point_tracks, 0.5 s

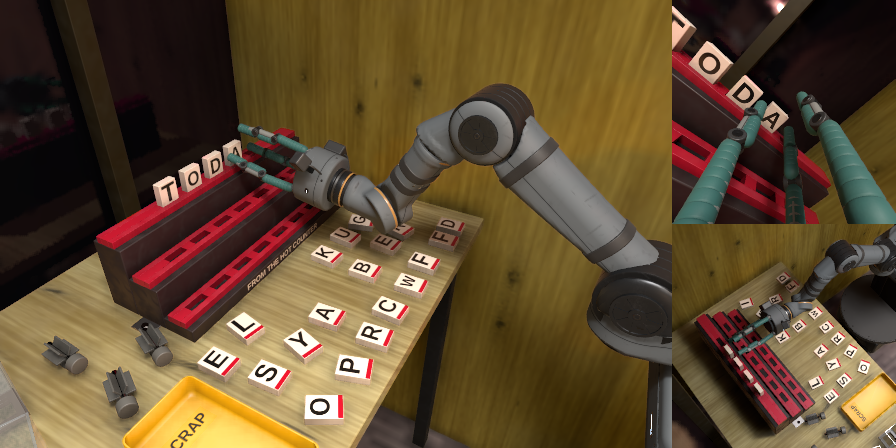R -170 -146 917, -86 -40 32, 14 -79 -60, 50. Base. Camera 571, 0 -83 -55
0: (297.9, 167.9, 0.879)
1: (243.7, 161.1, 0.938)
2: (244.8, 127.9, 0.896)
base: (0.000, 0.000, 0.000)

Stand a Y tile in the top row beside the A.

0: (320.0, 163.8, 0.806)
1: (264.7, 183.0, 0.875)
2: (254.7, 145.7, 0.844)
